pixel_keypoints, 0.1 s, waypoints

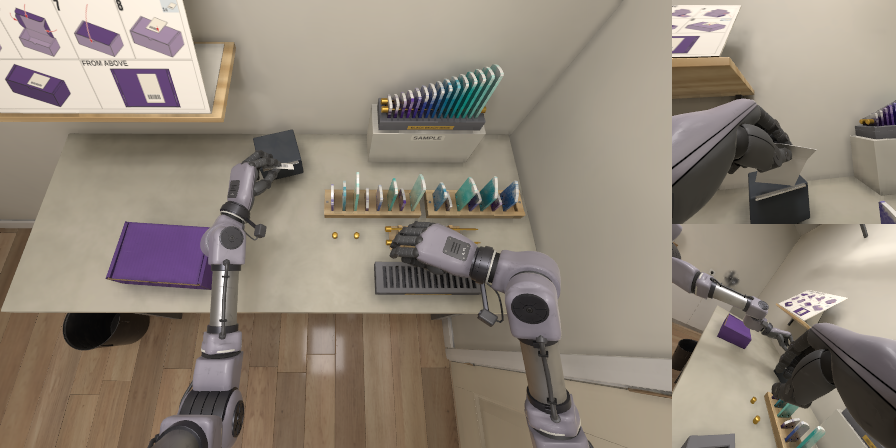R 132 64 616, -48 10 87, -77 -52 -36, 14, tips 15 32 124, 22 61 125, 5 60 125, -12 61 122, -31 62 109. L -146 -135 749, 55 -41 72, 20 91 37, 0, tips 15 -47 123, 21 -56 125, 5 -63 124, -12 -43 55, -28 -40 51. Base. Head 0 69. Camera 1661, 0 -36 -93

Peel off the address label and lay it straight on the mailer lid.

R612545500570552500558540500t500500500i500500500m500500500r500500500l500500500 L400439491441421492438409492t502490496i499511496m500502499r500500500l500500500 B500500500 E502500
